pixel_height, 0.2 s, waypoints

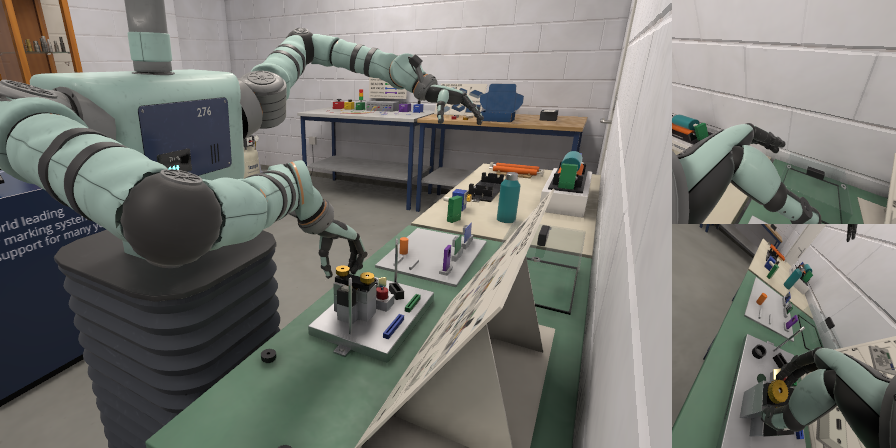R 2 363 712, -1 100 -1, 89 1 45, 35, tips 12 16 105, 20 63 105, 5 63 105. L 287 129 1008, 12 64 -76, -99 0 -15, 81, tips 13 9 104, 18 -86 105, 4 -88 105. Base. Camera 469, -1 36 93, 100 2 0

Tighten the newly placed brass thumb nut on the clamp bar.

R340268107501450501501t500500500i500501500m500500500 L460118341500501500500t500501500i500498500m500501500 B500500500
